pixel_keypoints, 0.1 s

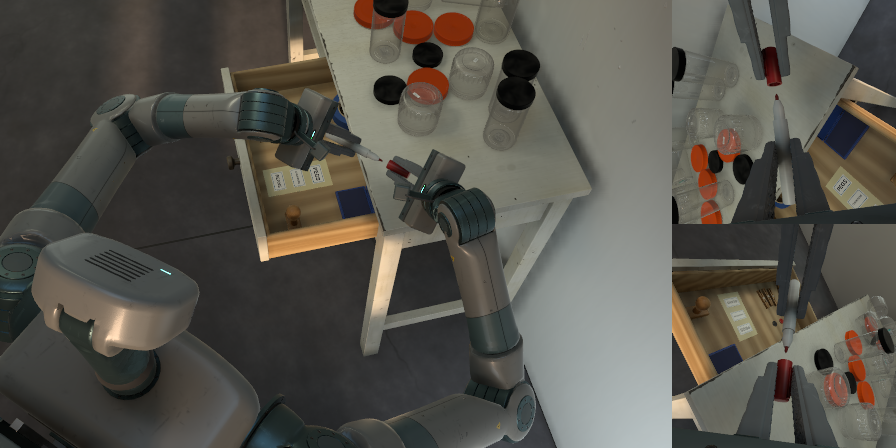R 113 -101 1293, -32 -34 88, 43 -88 -19, 17. L 26 -148 1318, 54 8 84, -43 88 19, 16. Camera 2012, 3 -50 -87

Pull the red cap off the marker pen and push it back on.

R579439503549417502554403504 L477362500511388499515373501
